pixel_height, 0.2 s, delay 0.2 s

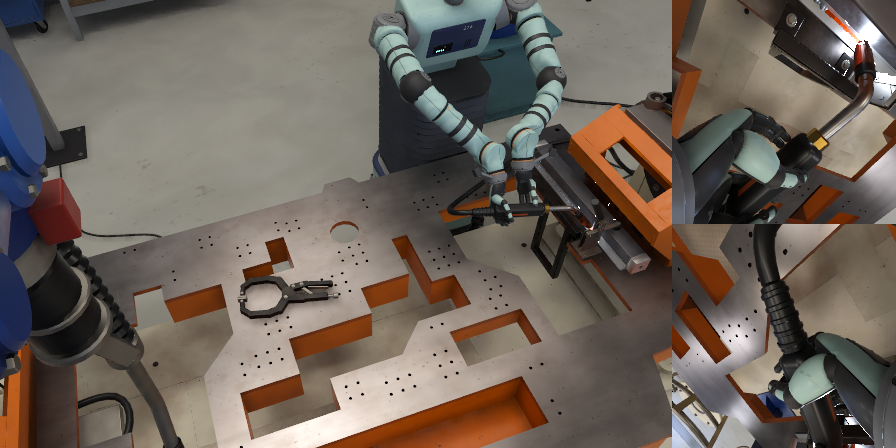R 412 1317 1156, 39 9 -92, -16 99 3, 4, tips 13 28 101, 18 50 102, 4 38 102. L 488 1321 1204, 10 26 -96, 7 -96 -26, 41, tips 13 -11 105, 18 -64 105, 4 -65 106. Base. Camera 1435, -5 75 66, 100 6 0

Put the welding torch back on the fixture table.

R508220119500497500496t500525489i500499500m503478483 L531207114500500500485t503482497i499511498m500507498 B500500500
